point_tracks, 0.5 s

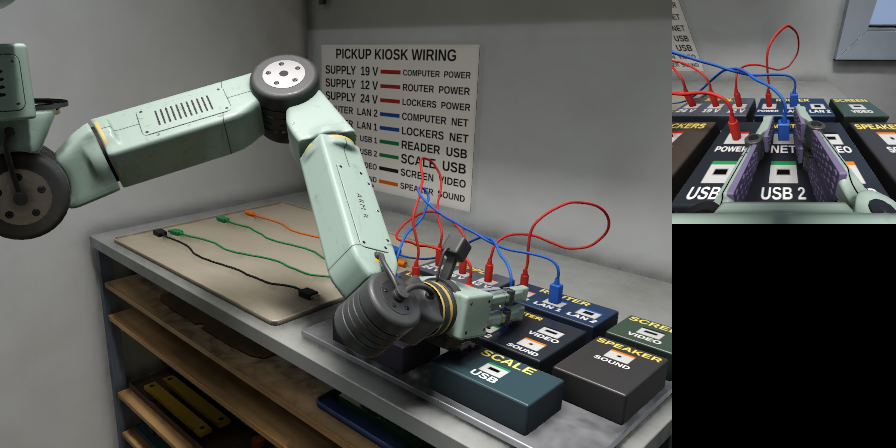R 220 100 820, 72 2 69, 67 20 -71, 25. Base. Camera 1207, -1 -96 -28
0: (447.5, 305.1, 0.737)
1: (487.4, 293.5, 0.836)
2: (516.8, 303.4, 0.804)
base: (0.000, 0.000, 0.000)

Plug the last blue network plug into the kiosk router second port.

0: (438.5, 282.7, 0.720)
1: (478.9, 284.5, 0.820)
2: (508.4, 294.5, 0.787)
